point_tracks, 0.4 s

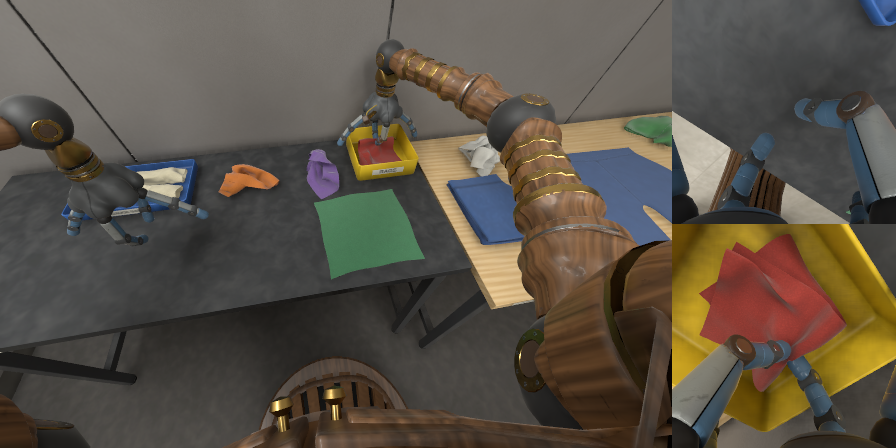R 154 -305 959, 1 59 81, -18 -80 58, 1, tips 0 -3 175, 140 0 161, 1 17 175, -138 0 161. L -469 7 636, 0 59 81, -17 -80 58, 40, tips 0 30 179, 146 0 157, 0 -30 179, -146 0 158. Base. Head -10 54. Camera 650, 0 -58 -81
0: (381.2, 109.9, 0.862)
1: (377.5, 142.2, 0.953)
2: (375.9, 138.7, 0.965)
3: (0.000, -0.003, 0.175)
4: (0.140, 0.000, 0.161)
5: (0.001, 0.017, 0.175)
6: (-0.138, 0.000, 0.161)
10: (108.9, 192.3, 0.539)
11: (146.5, 216.1, 0.653)
12: (140.1, 236.0, 0.618)
13: (0.000, 0.030, 0.179)
14: (0.146, 0.000, 0.157)
15: (0.000, -0.030, 0.179)
16: (-0.146, 0.000, 0.158)
base: (0.000, 0.000, 0.000)
head: (-0.172, 0.942)

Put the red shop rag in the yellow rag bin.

0: (381.1, 109.9, 0.862)
1: (377.8, 143.3, 0.950)
2: (375.3, 137.6, 0.970)
3: (0.000, -0.026, 0.180)
4: (0.146, 0.000, 0.158)
5: (0.000, 0.023, 0.179)
6: (-0.146, 0.000, 0.157)
16: (-0.146, 0.000, 0.157)
